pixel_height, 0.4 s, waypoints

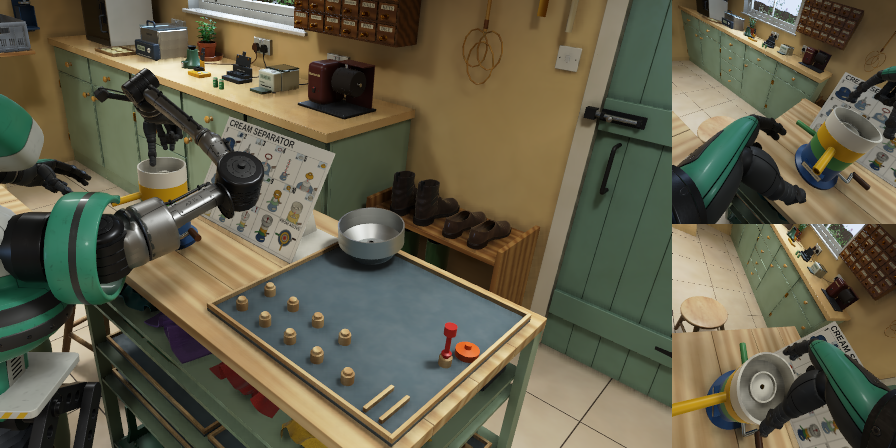R -418 496 1327, 3 100 0, 5 -1 100, 96, tips 15 -13 123, 24 106 124, 7 106 125, -10 40 69, -21 39 62. L -607 566 1257, 81 58 11, 14 -1 -99, 86, tips 15 4 124, 24 -97 125, 6 -97 126, -10 -41 66, -22 -39 60. Base. Camera 738, 2 45 89, 100 -5 0

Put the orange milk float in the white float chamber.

R167149257501505500479t500516502i500483502m500486500r500500497l500501498 L078186172500500500501t500501500m500500500r500500500l500500500 B500500500
